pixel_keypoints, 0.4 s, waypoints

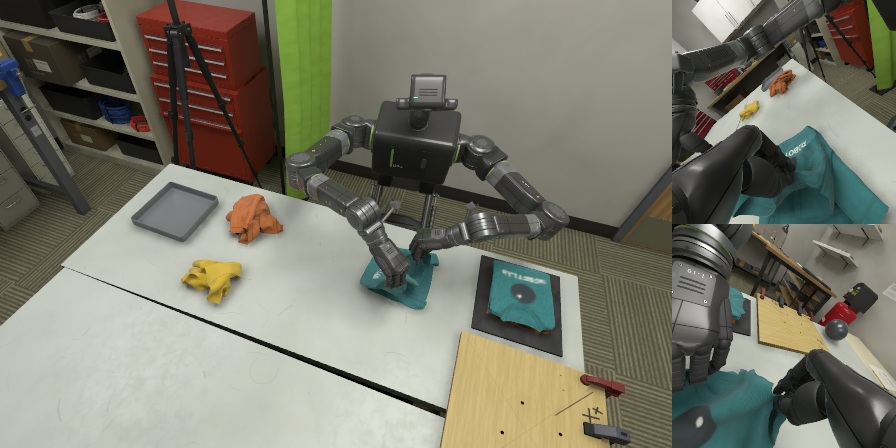R 171 153 1087, 11 70 70, 64 49 -59, 0, tips 15 37 124, 21 51 126, 3 49 126, -13 47 121, -28 50 110. L 257 89 1198, -20 64 74, 95 32 -2, 0, tips 14 -39 125, 22 -50 125, 4 -50 125, -13 -47 121, -28 -49 109. Base. Camera 1026, 2 -68 -73

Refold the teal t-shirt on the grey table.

R532527492534568491539573490t504532484i498481491m502491495r500501500l500500500 L564459484558502485549498486t505466484i497519491m502509495r500500500l500500500 B500500500
